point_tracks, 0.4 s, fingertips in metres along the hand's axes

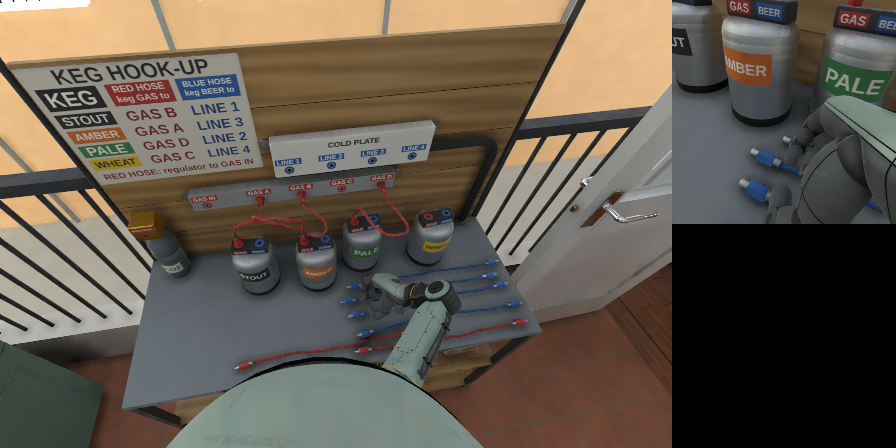R 91 244 967, -47 68 56, -34 -73 59, 14, tips 22 33 128, 23 79 131, 8 52 89, -13 48 80. Base. Camera 953, 0 -63 -78
0: (387.8, 281.2, 0.899)
1: (367.5, 309.1, 0.957)
2: (363.0, 299.3, 0.977)
3 thumb: (0.022, 0.033, 0.128)
4 index: (0.023, 0.079, 0.131)
5 middle: (0.008, 0.052, 0.089)
6 ring: (-0.013, 0.048, 0.080)
base: (0.000, 0.000, 0.000)

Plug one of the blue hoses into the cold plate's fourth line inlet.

0: (382.4, 285.1, 0.904)
1: (361.9, 311.0, 0.965)
2: (358.9, 304.3, 0.979)
3 thumb: (0.022, 0.042, 0.128)
4 index: (0.024, 0.073, 0.131)
5 middle: (0.008, 0.053, 0.089)
6 ring: (-0.014, 0.048, 0.080)
